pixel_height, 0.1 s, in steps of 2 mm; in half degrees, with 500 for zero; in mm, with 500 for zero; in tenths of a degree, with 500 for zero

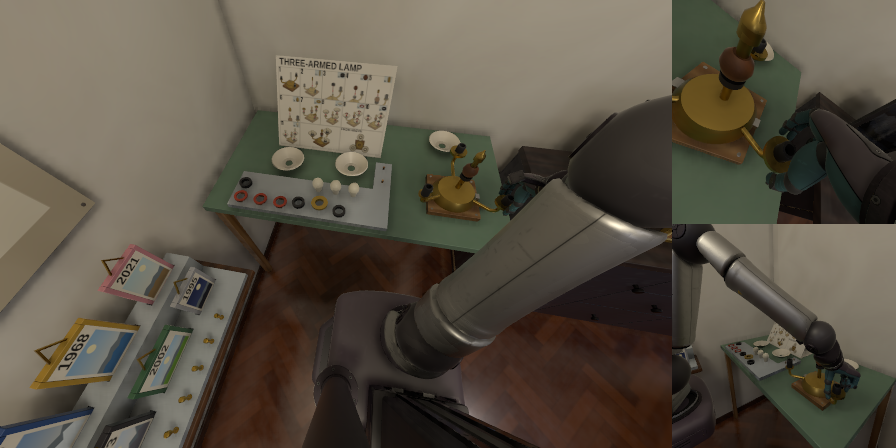R 510 547 393, 1 100 0, 31 0 95, 61, tips 15 9 124, 24 84 125, 6 84 126, -10 41 61, -22 40 55. Base. Camera 1427, 0 87 50, 100 0 0

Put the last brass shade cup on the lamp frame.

R508198447500500500499t500500500i500500500m500500500r500500502l501500501 B500500500
